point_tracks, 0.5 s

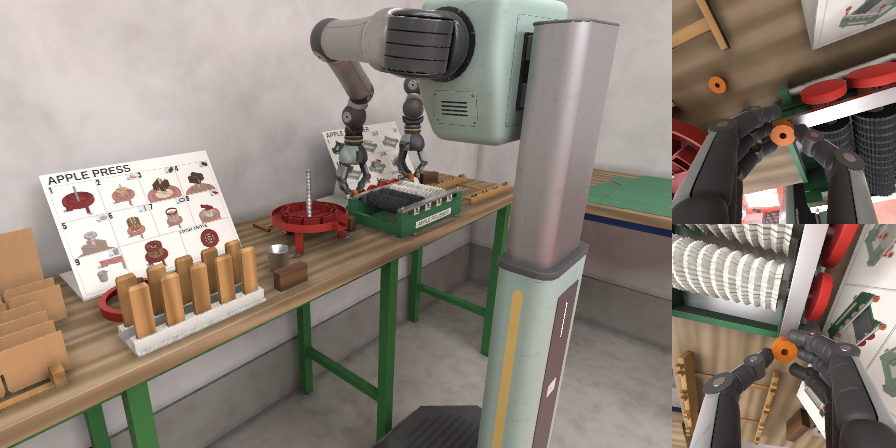R 279 -192 1655, 2 94 33, -89 -14 44, 24, tips 0 -20 145, 23 13 145, 0 21 146, -23 12 145. L 56 -114 1453, 0 94 34, 93 -12 34, 23, tips 0 20 145, 23 -12 145, 0 -20 147, -23 -14 145. Base. Camera 499, -1 -94 -34
0: (411.1, 139.2, 1.615)
1: (415.7, 172.1, 1.646)
2: (404.4, 171.0, 1.665)
3: (0.000, -0.020, 0.145)
4: (0.023, 0.013, 0.145)
5: (0.000, 0.021, 0.146)
6: (-0.023, 0.012, 0.145)
10: (352.5, 151.5, 1.413)
11: (358.0, 187.4, 1.460)
12: (346.0, 188.6, 1.446)
13: (0.000, 0.020, 0.145)
14: (0.023, -0.012, 0.145)
15: (0.000, -0.020, 0.147)
16: (-0.023, -0.014, 0.145)
base: (0.000, 0.000, 0.000)

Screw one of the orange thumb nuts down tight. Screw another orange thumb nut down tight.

0: (411.3, 139.4, 1.611)
1: (411.2, 172.7, 1.638)
2: (408.9, 170.9, 1.666)
3: (0.000, -0.019, 0.145)
4: (0.023, 0.012, 0.145)
5: (0.000, 0.021, 0.147)
10: (353.4, 151.6, 1.411)
11: (359.5, 188.6, 1.447)
12: (346.1, 187.5, 1.458)
13: (0.000, 0.021, 0.144)
15: (0.000, -0.022, 0.147)
16: (-0.023, -0.015, 0.146)
